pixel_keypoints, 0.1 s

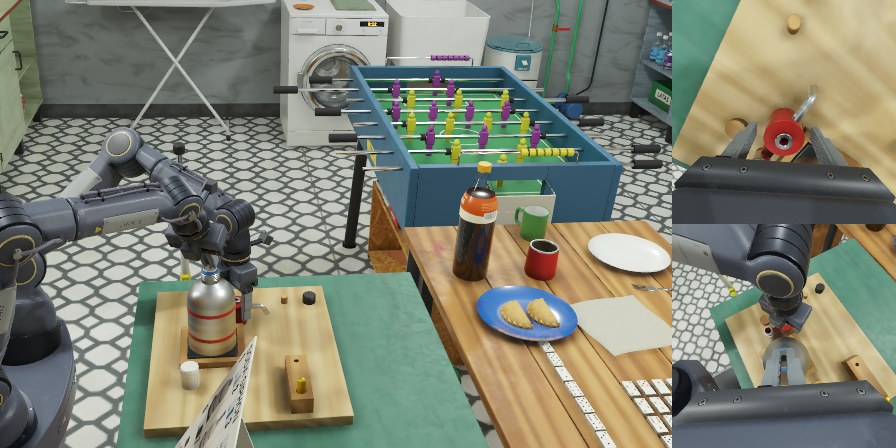R -257 73 1575, 11 52 84, 96 16 -22, 8. L -227 185 1755, -5 89 45, 63 38 -68, 76. Base. Camera 1041, 5 -89 -46

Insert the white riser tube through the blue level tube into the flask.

R358507500368550499379553500 L399554501411637501389608501 B500500500
